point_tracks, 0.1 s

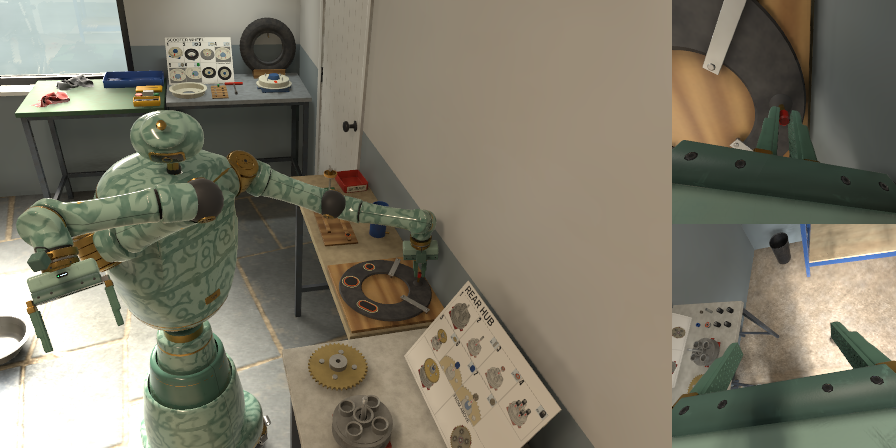R -451 193 920, 36 93 -6, -88 31 -37, 110. L 281 164 1729, 7 82 56, 100 -3 -8, 13. Base. Camera 1131, 5 -84 -54
0: (60.8, 268.3, 0.927)
1: (120.2, 317.3, 0.944)
2: (43.4, 345.7, 0.897)
10: (419.5, 243.3, 1.661)
11: (423.5, 271.8, 1.727)
12: (413.6, 272.0, 1.730)
base: (0.000, 0.000, 0.000)

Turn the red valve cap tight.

0: (60.9, 268.3, 0.927)
1: (120.3, 317.3, 0.944)
2: (43.5, 345.8, 0.897)
10: (419.6, 243.5, 1.661)
11: (425.6, 271.9, 1.727)
12: (411.8, 272.2, 1.731)
